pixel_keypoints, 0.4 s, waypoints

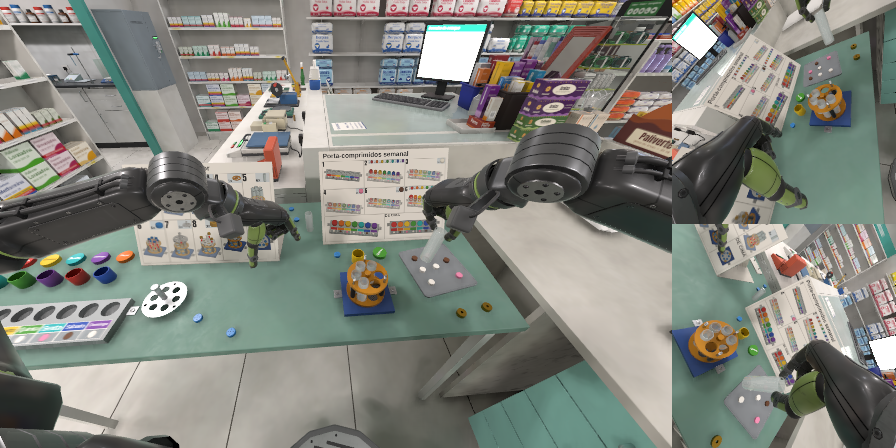R 209 11 448, 23 64 73, -50 -57 66, 12, tips 15 27 124, 15 63 125, 7 45 63, -10 43 56, -22 42 52. L -127 52 477, 0 76 65, -72 45 -53, 65, tips 15 7 124, 15 -101 125, 6 -43 74, -10 -40 66, -21 -39 59. Base. Camera 552, 0 -76 -65

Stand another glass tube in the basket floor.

R519518594544552599537543578t500509498i501492498m500500500r500500500l501499500 L428466500423550504455522497t500500500i500499499m500500500r500500500l501500500 B500500500
